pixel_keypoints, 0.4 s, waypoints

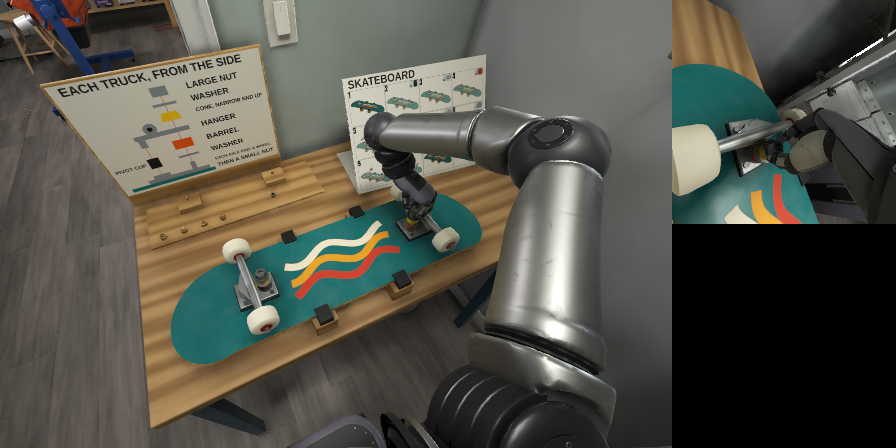R 174 -26 671, 0 62 79, 82 45 -35, 5, tips 11 27 104, 13 52 105, 6 38 53, -8 36 47. Base. Head -25 52. Camera 636, 0 -62 -79

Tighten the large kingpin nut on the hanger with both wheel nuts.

R589419498570480492584480505t500495500i500503500m500499501r500500500 B500500500
